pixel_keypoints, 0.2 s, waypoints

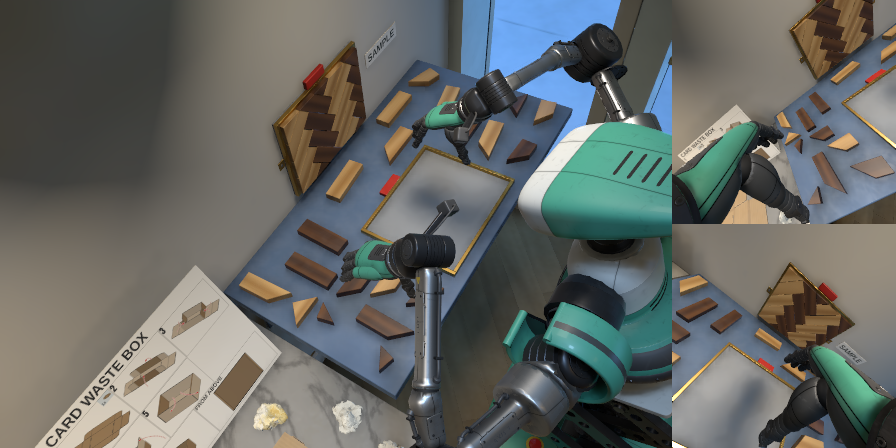R 225 -157 1263, 14 57 81, -82 -38 42, 96, tips 15 -12 123, 21 106 124, 4 106 125, -13 107 122, -28 104 102. L 86 100 1079, 15 57 81, 82 38 -42, 96, tips 15 12 123, 21 -106 124, 4 -106 125, -13 -107 122, -28 -104 102. Base. Camera 1990, -14 -57 -81

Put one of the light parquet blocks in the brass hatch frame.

R604328499629403499581376499 L541526499574600499520560499 B512508489
